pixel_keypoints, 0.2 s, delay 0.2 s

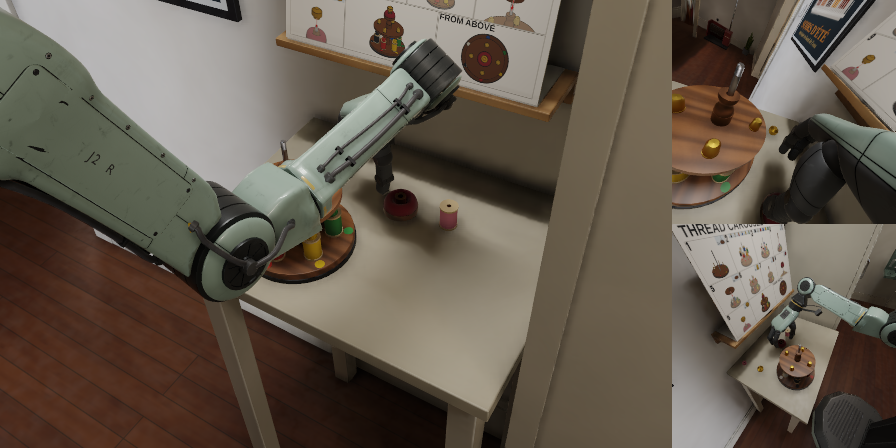R 50 -88 1081, 6 71 71, -47 -61 65, 69, tips 19 12 149, 31 101 150, 8 101 150, -13 48 79. Camera 800, -8 -71 -70

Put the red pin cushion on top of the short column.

R560344531577459527547410529t500500500i500500500m500500500r500500500
